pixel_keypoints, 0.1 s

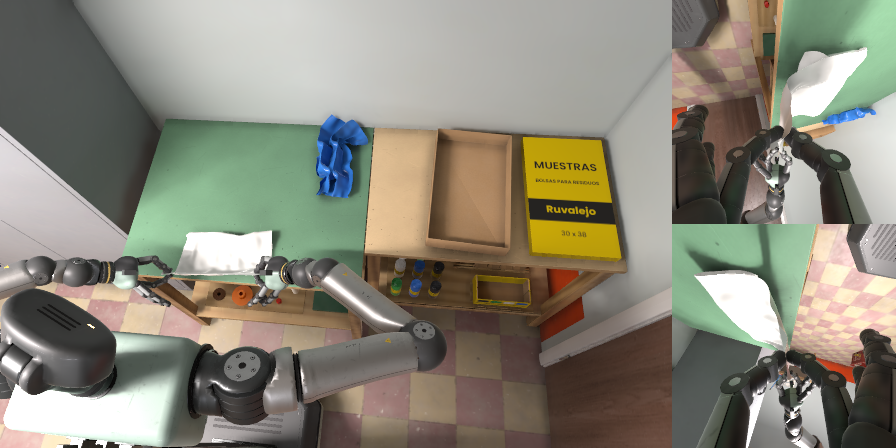R -223 141 1312, -65 8 75, -1 99 -11, 0, tips 0 -5 145, 23 88 140, 0 9 148, -23 87 140. L -496 143 1333, 76 8 65, 0 -99 12, 0, tips 0 7 145, 23 -88 140, 0 -7 149, -23 -89 140. Base. Camera 2150, -6 -43 -90

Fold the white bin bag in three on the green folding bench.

R446553508423552507423567504t500507497i500500500m500490496r500501500 L289553507333552507331567504t500495498m500512495r500501500 B500500500
